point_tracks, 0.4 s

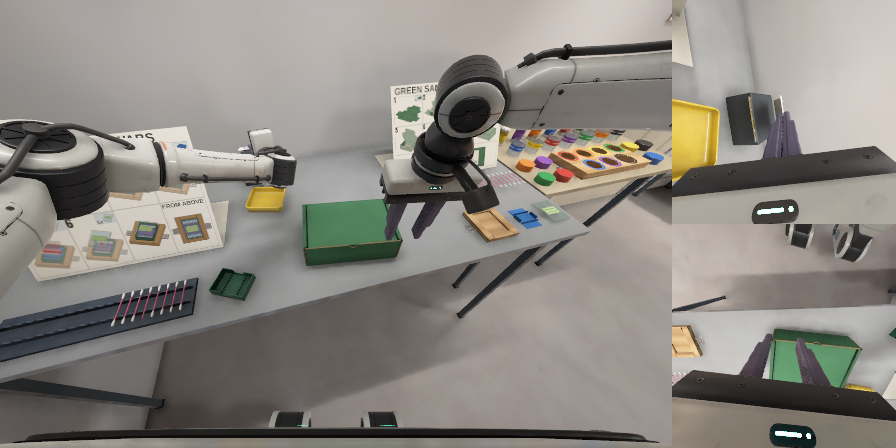R 133 15 445, -1 56 83, -100 5 -5, 45. L -243 -223 660, -49 -43 75, -8 -84 -53, 0. Base. Head 0 48. Camera 493, 0 -67 -74
0: (422.1, 189.4, 0.346)
1: (417.9, 229.8, 0.447)
2: (385.9, 231.6, 0.444)
10: (262.7, 155.5, 0.569)
11: (251.6, 143.6, 0.655)
12: (253.4, 150.7, 0.665)
base: (0.000, 0.000, 0.000)
head: (0.000, 0.837)

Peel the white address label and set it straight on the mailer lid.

10: (256.7, 171.0, 0.525)
11: (245.6, 156.2, 0.610)
12: (247.7, 163.4, 0.621)
